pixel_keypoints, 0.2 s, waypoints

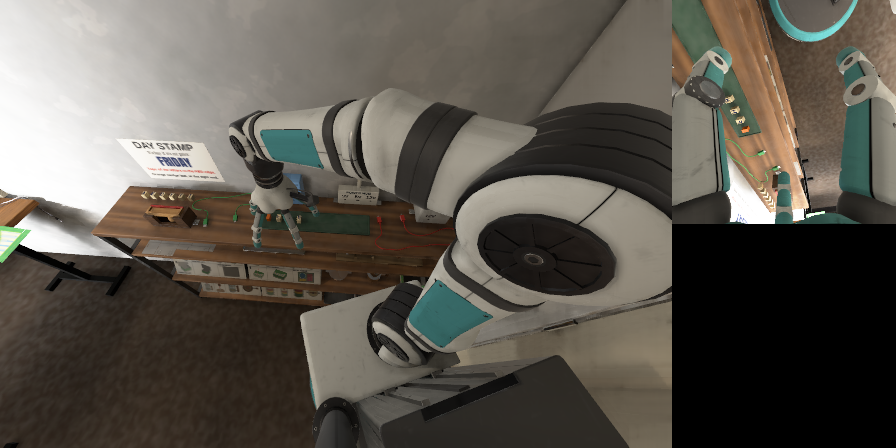R -142 -10 603, 0 57 82, -96 23 -16, 158, tips 0 -90 147, 85 -28 147, 53 73 147, -53 73 147, -85 -28 147. Base. Camera 769, 0 -57 -82

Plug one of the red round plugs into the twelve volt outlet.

R439455532
